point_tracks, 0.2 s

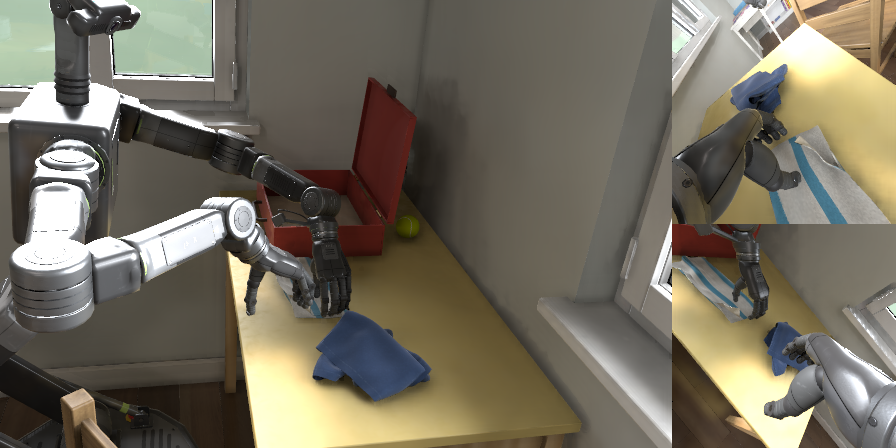R -111 143 1213, -9 90 43, 85 -16 51, 81, tips 15 -1 124, 21 94 126, 4 95 125, -12 95 122, -27 94 107. L -32 174 1482, -8 90 44, -31 -44 84, 61, tips 14 -9 124, 21 -85 125, 4 -85 125, -13 -85 122, -28 -87 109. Base. Camera 818, 8 -90 -43
0: (277.4, 243.3, 1.162)
1: (249.2, 307.6, 1.188)
2: (298.3, 295.4, 1.239)
3: (0.015, -0.001, 0.124)
4: (0.021, 0.094, 0.126)
5: (0.004, 0.095, 0.125)
6: (-0.012, 0.095, 0.122)
7: (-0.027, 0.094, 0.107)
10: (324.7, 253.8, 1.430)
11: (315.5, 291.3, 1.516)
12: (325.9, 310.8, 1.448)
13: (0.014, -0.009, 0.124)
14: (0.021, -0.085, 0.125)
15: (0.004, -0.085, 0.125)
16: (-0.013, -0.085, 0.122)
17: (-0.028, -0.087, 0.109)
base: (0.000, 0.000, 0.000)

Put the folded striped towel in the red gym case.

4: (0.021, 0.094, 0.125)
7: (-0.028, 0.096, 0.107)
10: (324.7, 254.7, 1.430)
11: (315.6, 292.1, 1.517)
12: (326.0, 311.8, 1.448)
13: (0.015, -0.009, 0.124)
16: (-0.013, -0.086, 0.122)
